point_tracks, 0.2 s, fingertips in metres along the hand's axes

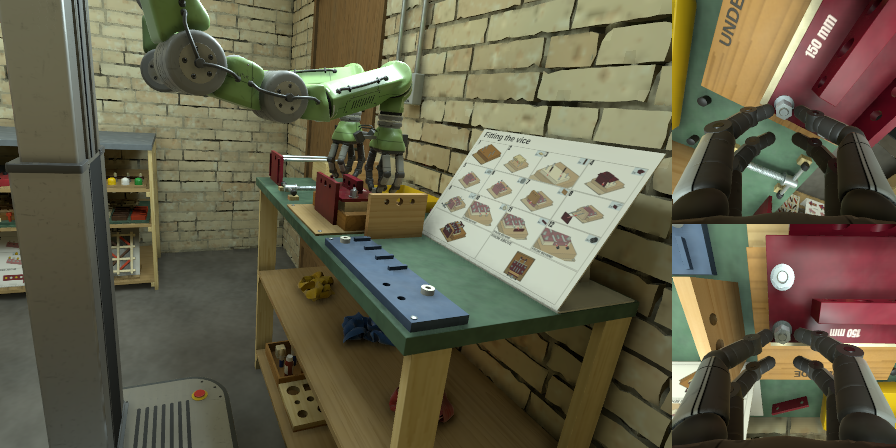R 116 -92 1026, -9 95 29, -39 -30 87, 23, tips 18 -19 146, 18 19 147, -18 19 146, -18 -19 147. L 27 -143 1171, -8 95 29, -65 17 -74, 21, tips 18 18 146, 18 -19 147, -18 -18 146, -18 18 146. Base. Camera 1153, 8 -95 -29
0: (386.8, 138.3, 0.992)
1: (385.0, 188.4, 1.007)
2: (376.8, 184.6, 1.045)
3 thumb: (0.018, -0.019, 0.146)
4 index: (0.018, 0.019, 0.147)
5 middle: (-0.018, 0.019, 0.146)
6 ring: (-0.018, -0.019, 0.147)
10: (348.1, 130.8, 1.136)
11: (339.8, 173.9, 1.156)
12: (348.9, 172.7, 1.186)
13 thumb: (0.018, 0.018, 0.146)
14 index: (0.018, -0.019, 0.147)
15 middle: (-0.018, -0.018, 0.146)
16 ring: (-0.018, 0.018, 0.146)
base: (0.000, 0.000, 0.000)

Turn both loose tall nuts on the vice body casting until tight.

0: (386.8, 138.4, 0.991)
1: (384.9, 188.5, 1.007)
2: (376.9, 184.8, 1.044)
3 thumb: (0.018, -0.020, 0.146)
5 middle: (-0.018, 0.018, 0.146)
6 ring: (-0.018, -0.018, 0.146)
10: (348.2, 131.0, 1.136)
11: (339.9, 174.0, 1.156)
12: (349.1, 172.8, 1.186)
13 thumb: (0.018, 0.019, 0.146)
15 middle: (-0.018, -0.019, 0.147)
